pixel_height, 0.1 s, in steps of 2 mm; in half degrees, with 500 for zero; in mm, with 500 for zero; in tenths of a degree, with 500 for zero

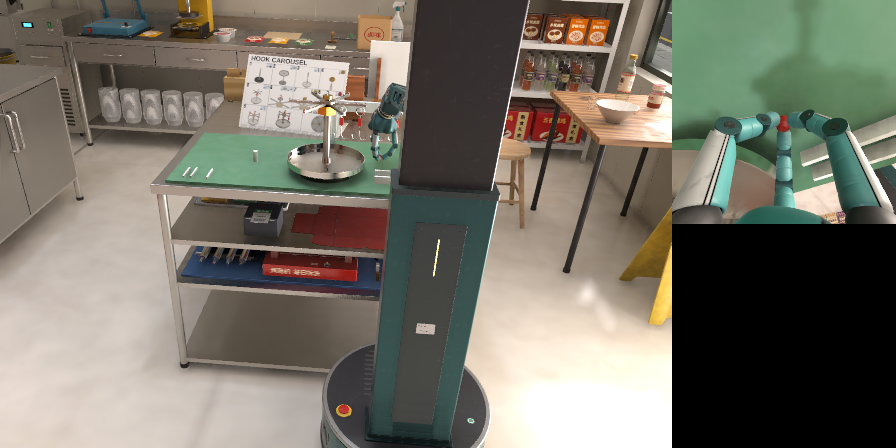R 180 707 1749, 0 100 -1, 44 -1 -90, 12, tips 0 -15 151, 11 6 151, -13 7 151. Base. Camera 1558, 2 49 87, 100 -4 0

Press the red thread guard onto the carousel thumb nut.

R376143447498496505488t500510496i488493493m513493493 B500500500
